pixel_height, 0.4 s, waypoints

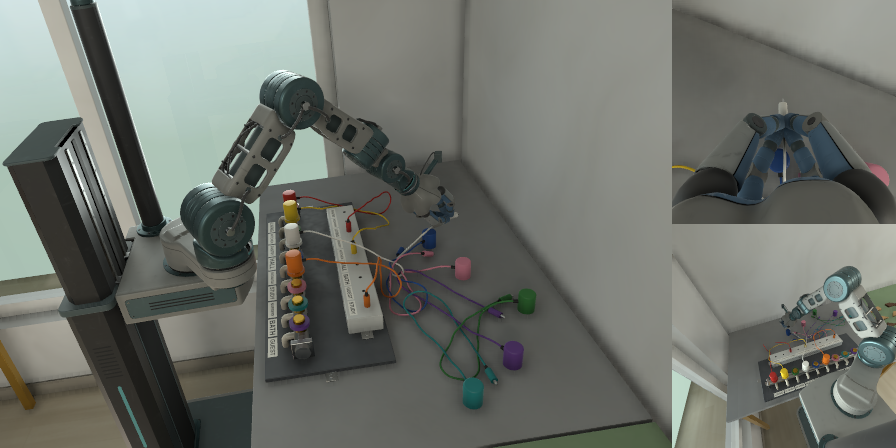R 206 708 1180, 57 75 35, -7 47 -88, 1, tips 0 -9 160, 11 0 160, 0 12 159, -12 0 159. Base. Camera 782, -5 52 85, 100 10 0

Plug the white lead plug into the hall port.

R442210081500500500499t500511495i486500493m500489494r513500494 B500500500
